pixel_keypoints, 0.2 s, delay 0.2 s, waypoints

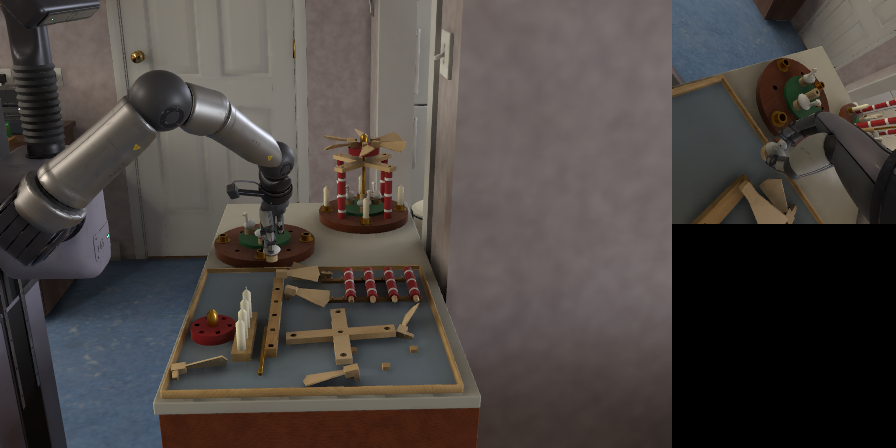R -132 46 1383, 5 99 12, -17 -11 98, 13, tips 13 26 104, 20 51 106, 5 53 105, -8 35 48. Base. Camera 598, -1 -94 -35

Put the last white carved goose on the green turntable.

R430438497434528502433526493t501511497i499493497m500496499 B500500500
